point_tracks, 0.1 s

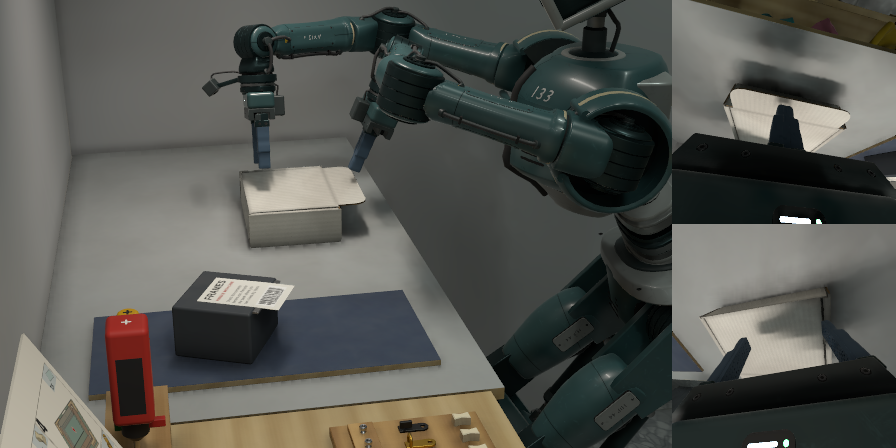R -134 -117 1904, 4 99 15, -15 -14 98, 100. L 36 -108 1893, -38 88 29, 15 37 -92, 0. Base. Camera 1505, -1 -93 -38
0: (257.1, 91.3, 1.887)
1: (263.6, 161.0, 1.846)
2: (258.1, 155.8, 1.963)
10: (381.6, 102.0, 1.859)
11: (356.1, 164.7, 1.884)
12: (354.2, 161.2, 1.903)
base: (0.000, 0.000, 0.000)

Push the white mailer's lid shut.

0: (258.7, 91.1, 1.906)
1: (265.3, 157.8, 1.856)
2: (260.0, 157.3, 1.974)
10: (377.8, 105.3, 1.870)
11: (349.7, 166.5, 1.895)
12: (348.0, 162.9, 1.914)
